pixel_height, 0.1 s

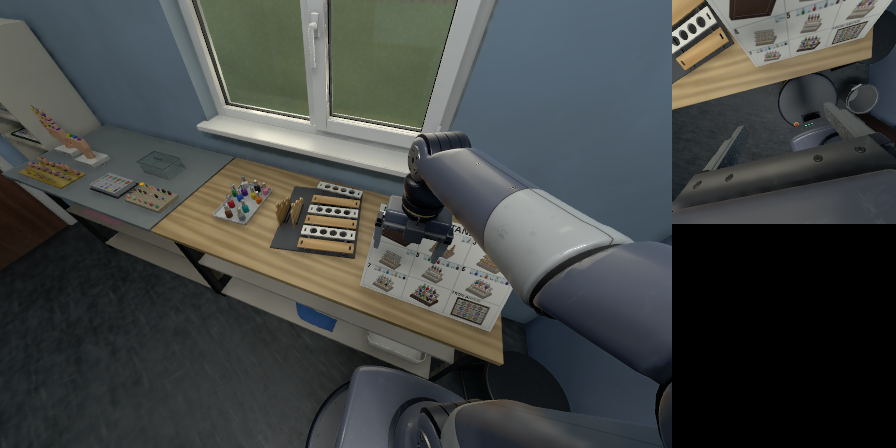R 147 423 302, 0 100 0, 95 0 -32, 110. Base. Camera 810, 0 75 66, 100 0 0

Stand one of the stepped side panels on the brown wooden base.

R405248388 B503510500
